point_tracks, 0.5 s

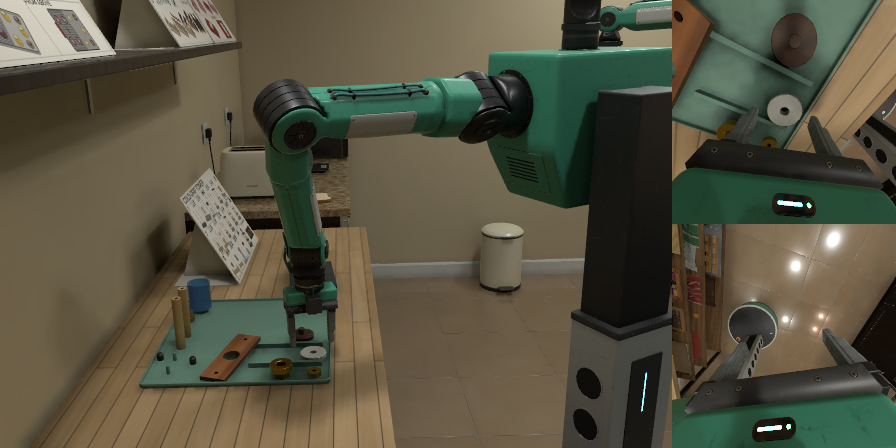R 760 -361 1853, 3 96 28, 90 -15 42, 110. L -53 252 1445, 3 96 29, 97 -10 24, 74. Camera 1555, -3 -96 -29
0: (607.4, 51.6, 1.819)
1: (586.8, 97.0, 1.826)
2: (620.1, 93.8, 1.880)
10: (308.7, 286.9, 1.411)
11: (331.7, 334.4, 1.456)
12: (290.1, 340.6, 1.434)

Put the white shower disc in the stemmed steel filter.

0: (607.4, 51.6, 1.819)
1: (586.7, 97.0, 1.826)
2: (620.1, 93.8, 1.880)
10: (309.8, 298.5, 1.419)
11: (332.6, 345.4, 1.464)
12: (291.3, 351.8, 1.442)
